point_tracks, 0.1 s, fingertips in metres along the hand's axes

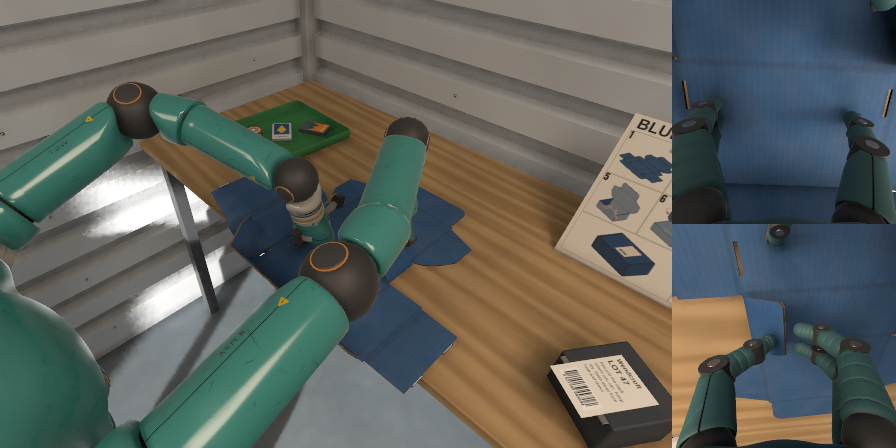R 101 33 830, -5 72 69, -69 -53 50, 18, tips 0 -17 142, 12 18 144, -12 18 144. L -23 73 845, 17 61 77, 69 49 -54, 126, tips 0 76 145, 12 -74 147, -12 -77 146. Base. Camera 1424, 0 -76 -65
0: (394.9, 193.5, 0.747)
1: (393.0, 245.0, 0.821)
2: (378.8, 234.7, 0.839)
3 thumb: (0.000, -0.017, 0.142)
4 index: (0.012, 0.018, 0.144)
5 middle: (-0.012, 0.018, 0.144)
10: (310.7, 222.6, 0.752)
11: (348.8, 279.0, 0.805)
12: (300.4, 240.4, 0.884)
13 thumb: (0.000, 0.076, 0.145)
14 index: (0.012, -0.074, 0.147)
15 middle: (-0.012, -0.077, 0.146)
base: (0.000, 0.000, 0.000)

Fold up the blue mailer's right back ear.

0: (383.8, 196.7, 0.774)
1: (383.0, 246.0, 0.847)
2: (374.0, 239.8, 0.860)
3 thumb: (0.000, -0.009, 0.139)
4 index: (0.012, 0.013, 0.143)
5 middle: (-0.012, 0.013, 0.143)
10: (310.1, 226.8, 0.761)
11: (346.8, 281.7, 0.815)
12: (301.2, 245.3, 0.891)
13 thumb: (0.000, 0.071, 0.148)
15 middle: (-0.012, -0.059, 0.152)
